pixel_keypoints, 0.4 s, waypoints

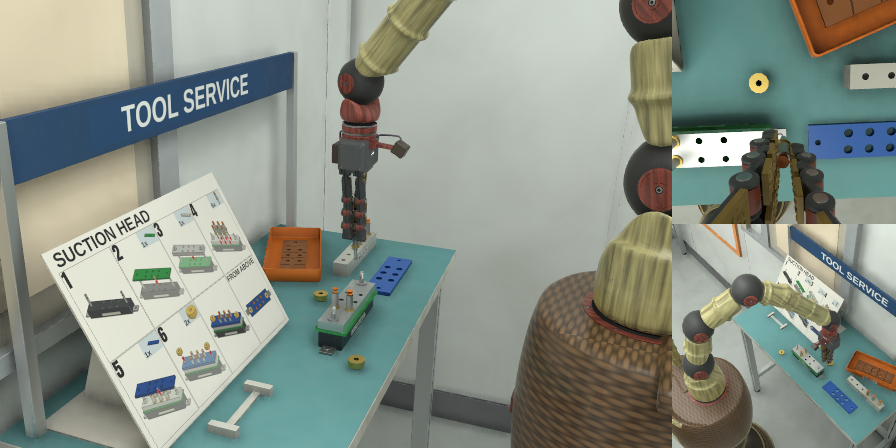R 38 9 1340, -2 94 34, 34 -32 89, 9. Base. Camera 605, 3 -94 -34

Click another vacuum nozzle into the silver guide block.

R519451426516552430519545425 B501499500
